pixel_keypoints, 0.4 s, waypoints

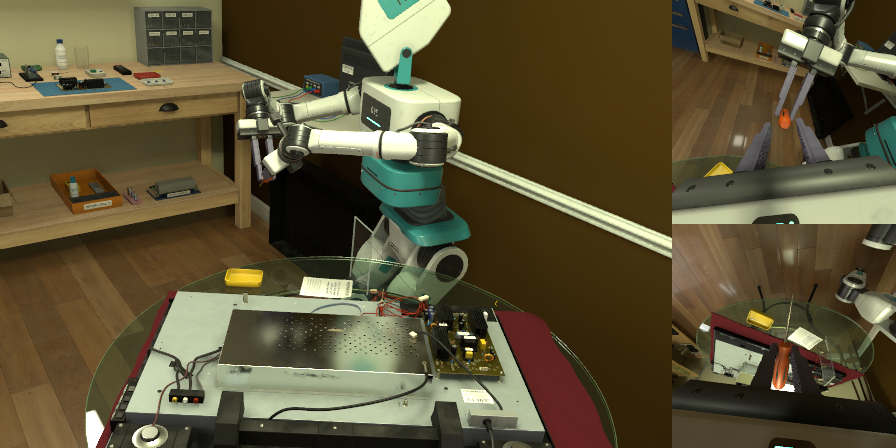R -200 -138 1801, 15 98 -14, 93 -9 35, 26. L -170 -149 1714, -33 18 93, 73 -57 37, 45. Base. Camera 888, 6 -91 -42

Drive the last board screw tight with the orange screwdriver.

R424368500426427503434427498 L442409537 B500500500
